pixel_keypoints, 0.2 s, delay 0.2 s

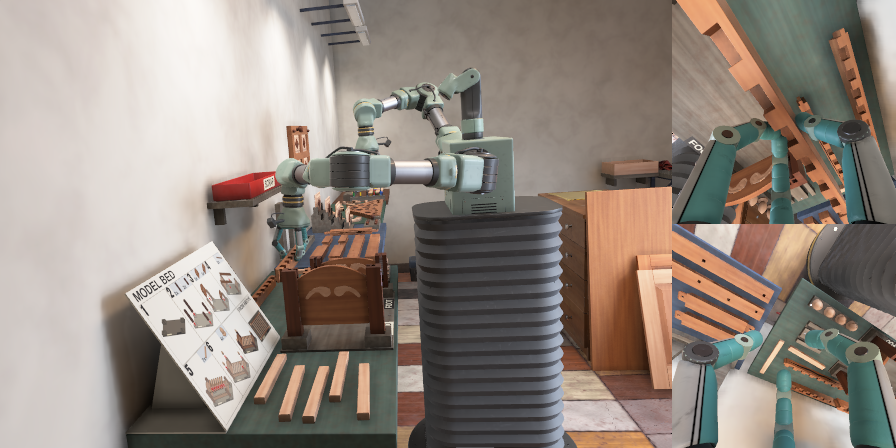R 123 -178 1919, 8 98 17, -12 18 -98, 52, tips 0 -34 147, 29 17 147, -29 17 147. L -121 96 1477, 0 98 18, -99 -2 11, 13, tips 0 22 146, 6 -9 141, -6 -9 141. Base. Camera 506, -8 -98 -17

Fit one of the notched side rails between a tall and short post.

R529379500532426503531429497t500500500i500500500m500500500 L464453453464518453471518454t500481491i489512490m511512490 B500500500
